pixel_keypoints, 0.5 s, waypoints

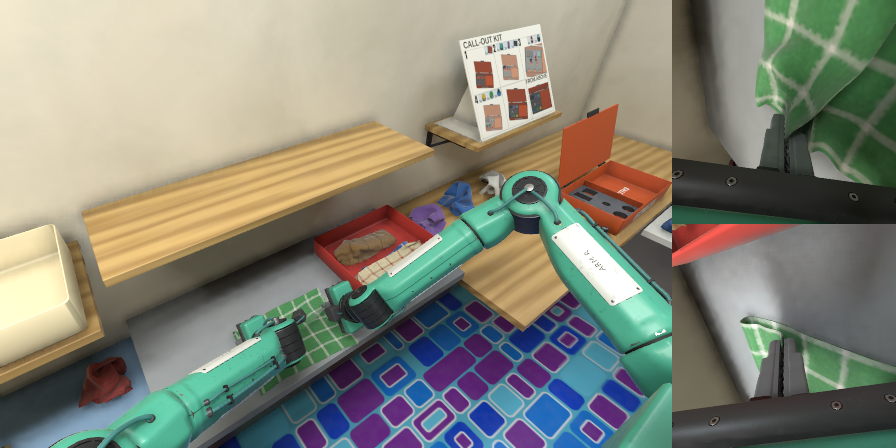R -22 212 947, -45 20 87, 38 92 -1, 2. L -218 279 862, -57 26 78, 39 92 -2, 2. Base. Camera 1605, -1 -79 -61

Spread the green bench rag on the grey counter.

R515626501491618501495634501 L431685499410691499408682499 B500500500
